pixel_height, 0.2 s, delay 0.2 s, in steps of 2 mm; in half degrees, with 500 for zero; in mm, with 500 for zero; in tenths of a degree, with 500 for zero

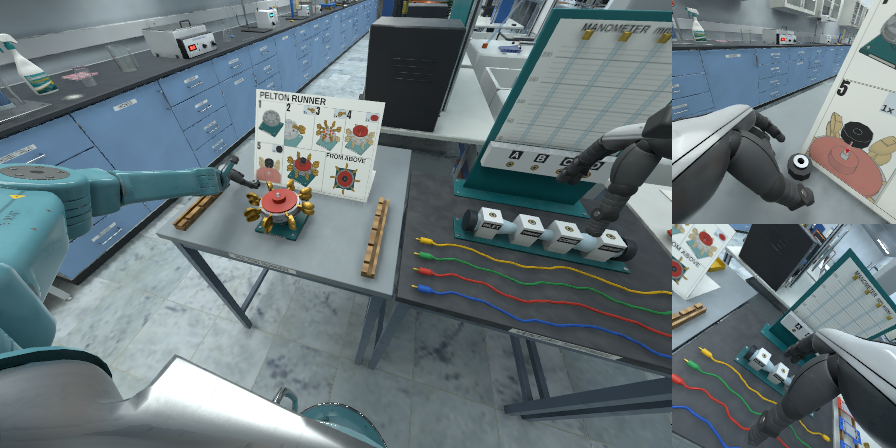R 354 219 251, 0 100 0, 34 0 94, 96, tips 15 -12 123, 21 106 124, 4 106 125. L -308 481 647, 49 71 50, 71 0 -70, 51, tips 16 -1 124, 16 -90 126, 6 -43 74. Base. Camera 1367, 0 74 68, 100 0 0

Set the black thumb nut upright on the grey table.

R580198574t500500500 L249181437500500500496t500493500i500498500m500500499 B500500500
